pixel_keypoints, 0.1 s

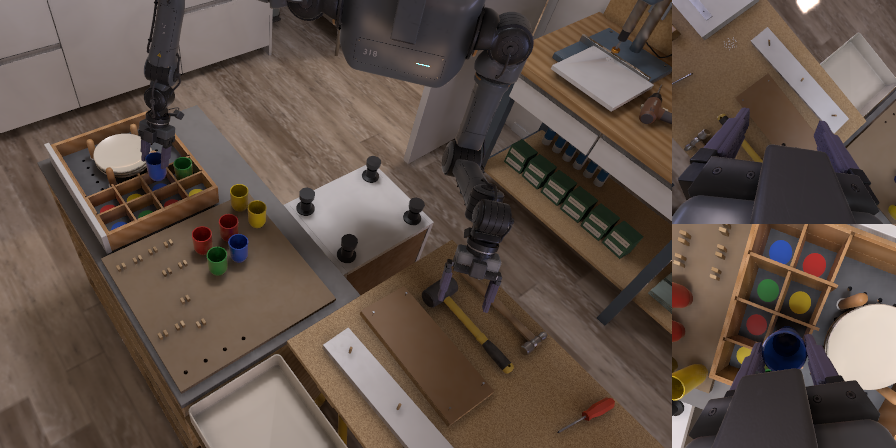R -554 -195 1731, -23 82 53, -92 -36 15, 57. L 294 174 1301, -21 91 36, -97 -24 5, 94. Camera 1443, 11 -62 -78

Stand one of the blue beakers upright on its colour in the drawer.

R322353503329411503311400502 L641542500
